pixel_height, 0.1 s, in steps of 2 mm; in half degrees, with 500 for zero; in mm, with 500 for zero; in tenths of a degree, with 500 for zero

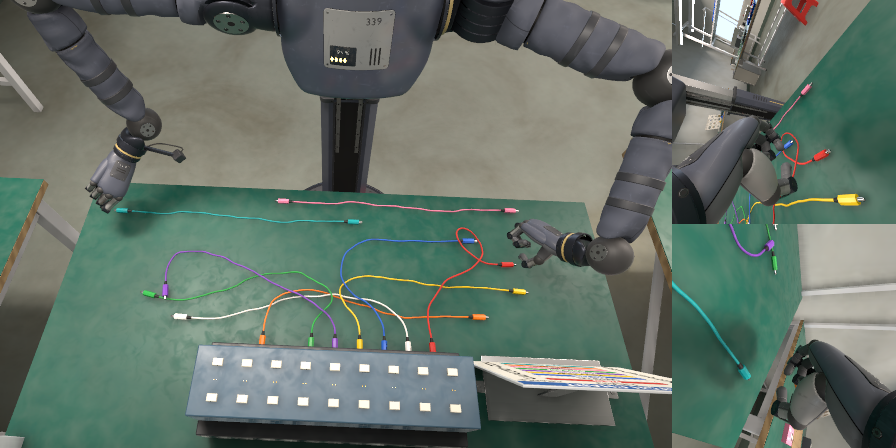R -545 888 562, -69 72 3, -4 0 -100, 9, tips 18 30 107, 18 64 108, 6 43 74, -10 40 66, -22 39 60. L 423 879 419, -41 91 -7, 17 0 -99, 10, tips 18 -29 106, 18 -65 108, 6 -43 74, -10 -41 65, -22 -39 59. Base. Camera 1760, 2 87 49, 100 -2 0

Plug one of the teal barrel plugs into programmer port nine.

R104196436500501500501t500500500i500499500m500500500r500500499l500500500 L514251441500500500499t500500500i501500500m500500500r500500499l501500500 B500500500
